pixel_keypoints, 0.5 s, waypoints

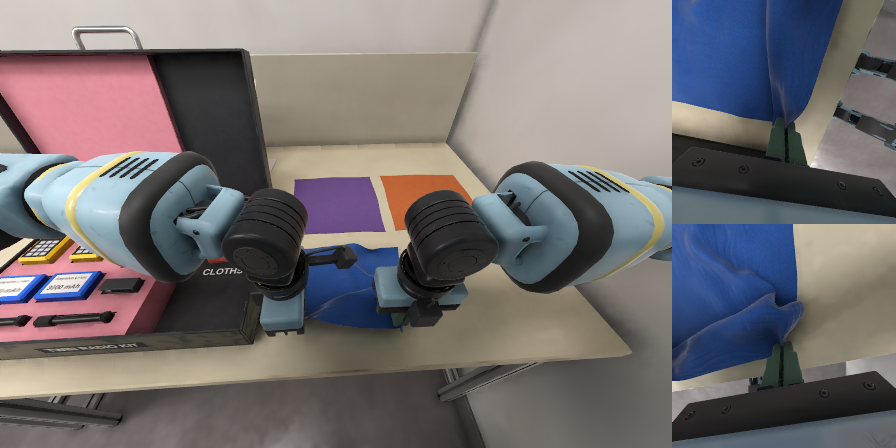R 109 158 379, -2 71 71, 100 -3 5, 2. L -67 155 379, 1 70 71, 7 71 -70, 2. Base. Head 0 45. Camera 420, 0 -71 -71

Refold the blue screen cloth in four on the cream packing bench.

R586622485560670489570669488 L449620487461680484461654494 B500500500
